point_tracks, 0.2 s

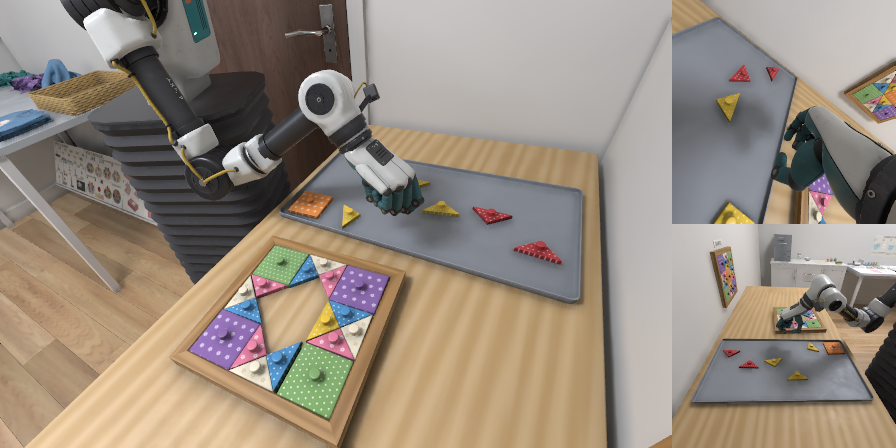R 99 -24 577, 11 75 65, 80 32 -50, 11, tips 18 28 106, 17 65 108, 6 43 74, -10 41 66, -22 39 60. Base. Camera 440, -11 -75 -65
0: (390.5, 149.6, 0.499)
1: (382.8, 207.0, 0.585)
2: (398.1, 212.2, 0.569)
3: (0.018, 0.028, 0.106)
4: (0.017, 0.065, 0.108)
5: (0.006, 0.043, 0.074)
6: (-0.010, 0.041, 0.066)
7: (-0.022, 0.039, 0.060)
base: (0.000, 0.000, 0.000)

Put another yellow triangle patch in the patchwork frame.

0: (417.4, 139.4, 0.515)
1: (405.6, 197.0, 0.601)
2: (421.7, 201.0, 0.587)
3: (0.018, 0.029, 0.106)
7: (-0.021, 0.039, 0.059)
